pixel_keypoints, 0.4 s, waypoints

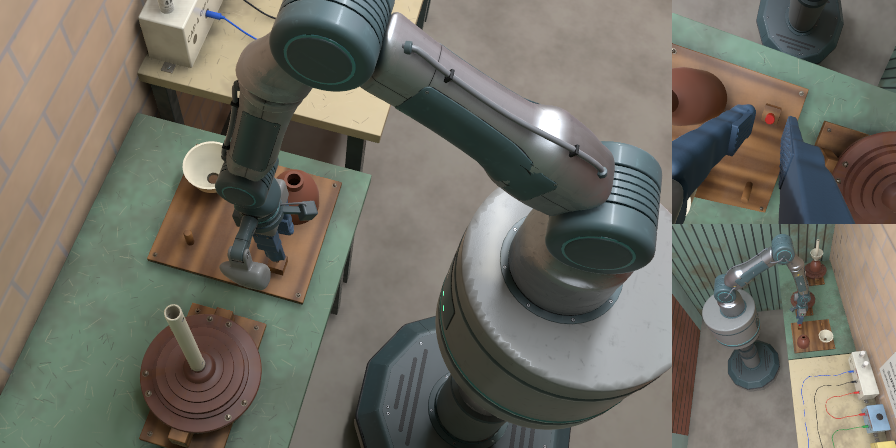R -102 46 1306, 9 47 88, -25 87 -43, 33. Camera 2063, 3 -44 -90

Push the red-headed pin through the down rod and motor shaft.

R426485504443515504434556504
